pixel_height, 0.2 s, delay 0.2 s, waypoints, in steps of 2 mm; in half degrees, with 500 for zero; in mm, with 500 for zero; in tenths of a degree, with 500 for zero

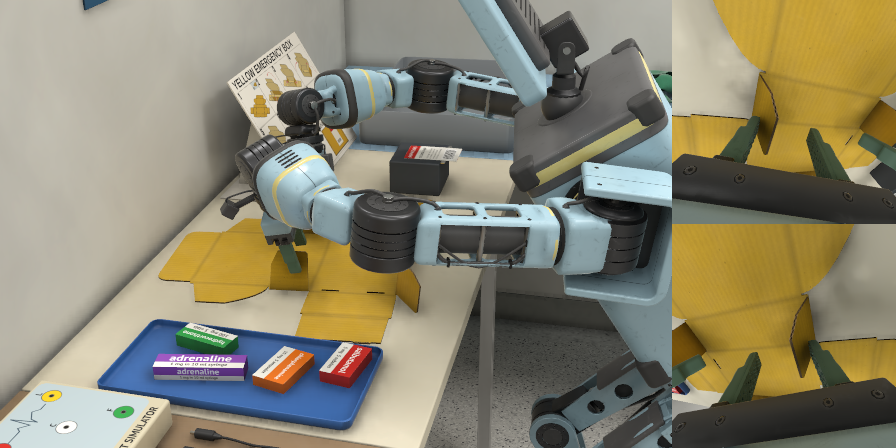R -70 781 1713, 10 95 -30, 20 27 94, 62. L -101 780 1548, 21 95 25, 12 -28 95, 61. Base. Camera 1690, -2 42 91, 100 4 0

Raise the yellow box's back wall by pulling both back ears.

R316212454507498493496 L295256454492501495497 B500500500
